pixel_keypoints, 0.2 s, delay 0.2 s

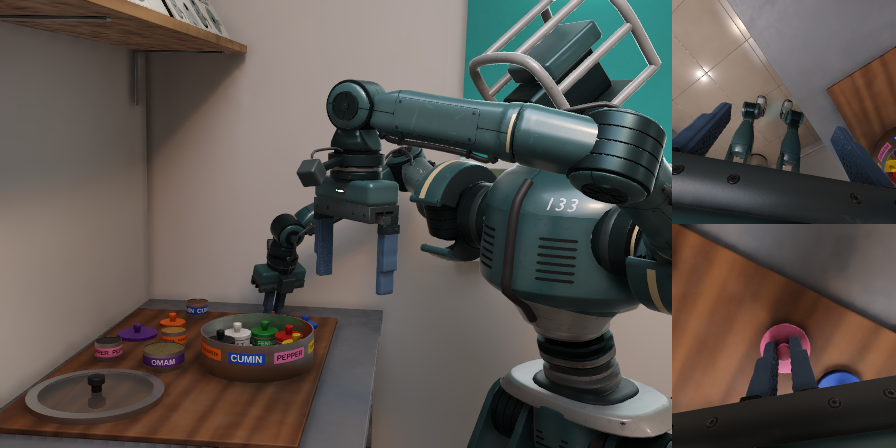R -145 202 1706, -19 90 40, 83 -6 55, 14. L 21 63 943, -3 99 16, -61 -14 78, 110. Base. Camera 1361, 3 -99 -15

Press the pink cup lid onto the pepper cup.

R442526493429598495437596491 L518431501484560500549589500 B500500500
